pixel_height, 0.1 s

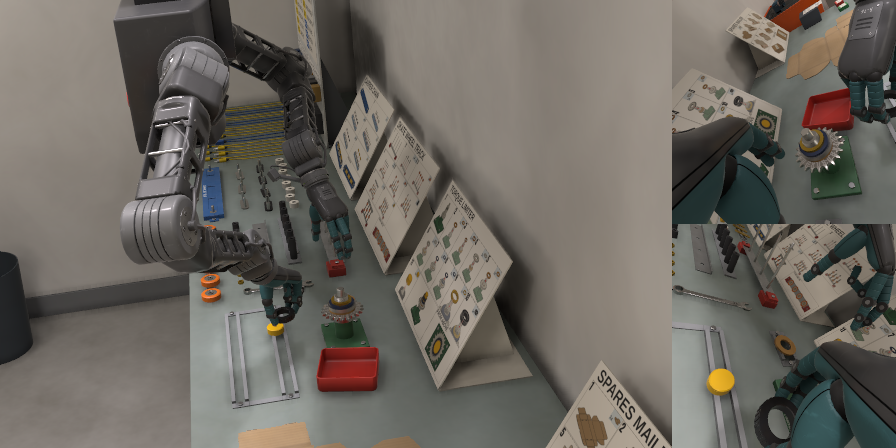R -190 919 1586, 1 100 0, 56 0 83, 42, tips 14 19 124, 24 75 125, 6 75 125, -10 43 56. L -87 849 1752, 0 100 0, -54 0 84, 96, tips 15 12 123, 23 -106 124, 6 -106 125, -10 -40 66. Camera 1024, -4 41 91, 100 9 0

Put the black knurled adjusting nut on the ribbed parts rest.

R279331062500494500485t504538487i498479495m500481494r500500500 L332255173500499500500t500500500i500500500r500500500
